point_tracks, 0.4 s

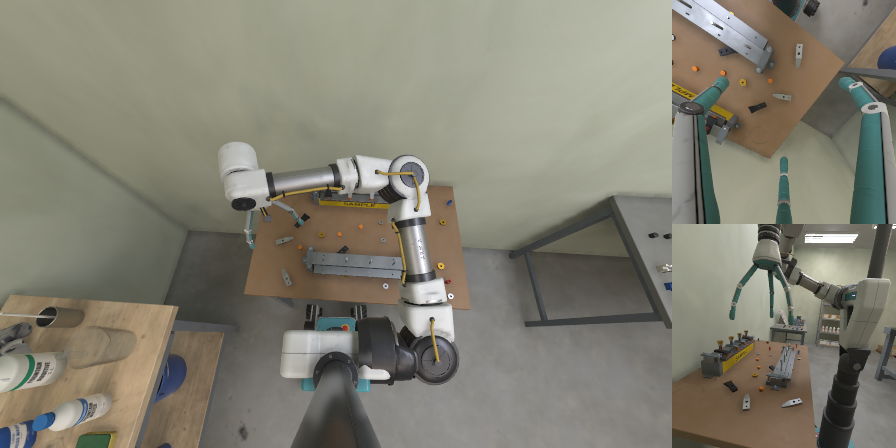R -209 -7 793, 0 41 91, -100 -1 1, 175, tips 0 -96 200, 83 48 200, -83 48 200. Base. Camera 1030, 0 -41 -91
0: (260.0, 202.7, 0.684)
1: (300.4, 221.3, 0.793)
2: (240.2, 220.4, 0.794)
3: (0.000, -0.096, 0.200)
4: (0.083, 0.048, 0.200)
5: (-0.083, 0.048, 0.200)
base: (0.000, 0.000, 0.000)

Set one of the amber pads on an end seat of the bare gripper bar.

0: (259.3, 201.3, 0.677)
1: (297.9, 220.0, 0.786)
2: (241.7, 219.6, 0.787)
3: (0.000, -0.084, 0.200)
4: (0.073, 0.042, 0.200)
5: (-0.073, 0.042, 0.200)
